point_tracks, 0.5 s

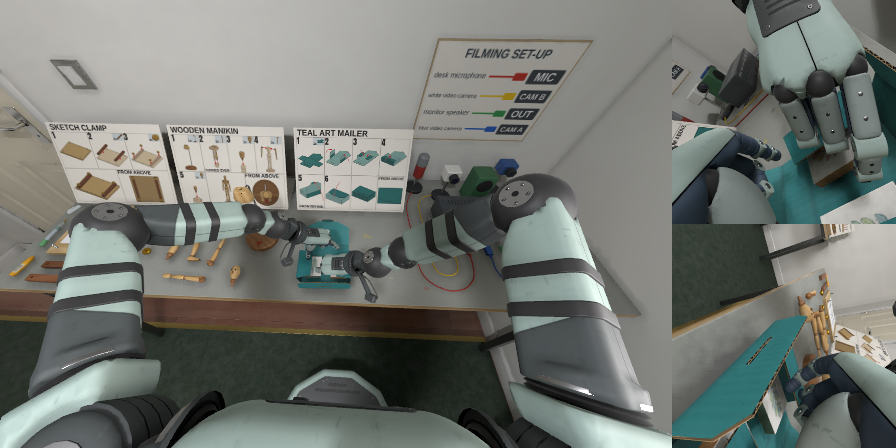R -15 138 681, -8 24 97, -100 -6 -7, 41, tips 13 2 99, 13 76 99, 5 36 63, -8 34 56. L -41 89 711, 10 60 79, -95 29 -10, 59, tips 15 9 103, 13 -89 104, 5 -37 62, -8 -34 56. Base. Camera 664, 0 -63 -78
0: (332.8, 266.4, 0.565)
1: (340.0, 269.0, 0.683)
2: (319.9, 268.1, 0.679)
3: (0.013, 0.002, 0.099)
4: (0.013, 0.076, 0.099)
5: (0.005, 0.036, 0.063)
6: (-0.008, 0.034, 0.056)
10: (315.8, 229.2, 0.616)
11: (310.1, 255.0, 0.707)
12: (334.0, 247.3, 0.715)
13: (0.015, 0.009, 0.103)
14: (0.013, -0.089, 0.104)
15: (0.005, -0.037, 0.062)
16: (-0.008, -0.034, 0.056)
base: (0.000, 0.000, 0.000)

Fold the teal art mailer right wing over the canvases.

0: (333.0, 266.5, 0.565)
1: (340.1, 269.0, 0.684)
2: (319.9, 268.2, 0.679)
10: (319.3, 232.7, 0.612)
11: (311.5, 255.9, 0.707)
12: (335.8, 255.3, 0.703)
13: (0.014, 0.006, 0.103)
14: (0.014, -0.090, 0.103)
